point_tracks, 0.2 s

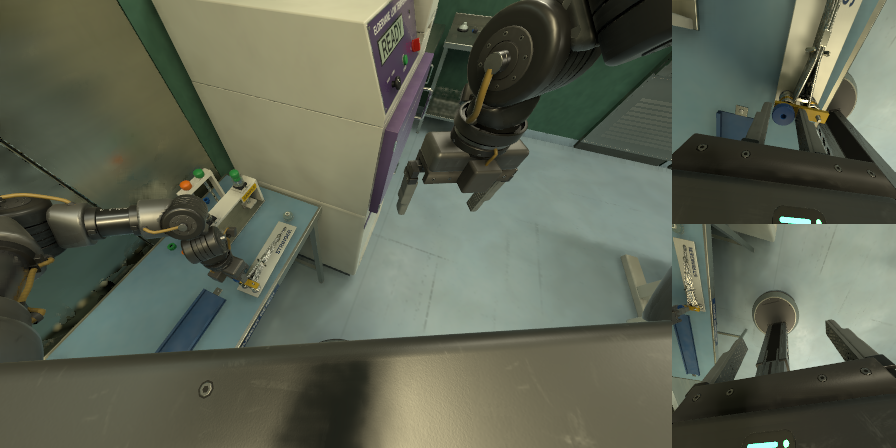R 168 -32 366, 0 55 83, 100 -5 3, 110. L -304 164 694, 0 56 83, 94 28 -19, 35. Camera 1625, 0 -55 -83
0: (476.4, 140.0, 0.266)
1: (398.2, 204.9, 0.364)
2: (476.4, 201.5, 0.368)
10: (220.1, 259.5, 0.594)
11: (244.3, 278.8, 0.688)
12: (229.2, 273.0, 0.699)

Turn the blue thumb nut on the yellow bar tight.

0: (476.3, 140.2, 0.266)
1: (398.2, 204.9, 0.364)
2: (476.4, 201.7, 0.368)
10: (219.9, 259.6, 0.594)
11: (245.6, 274.8, 0.695)
12: (227.7, 276.9, 0.692)
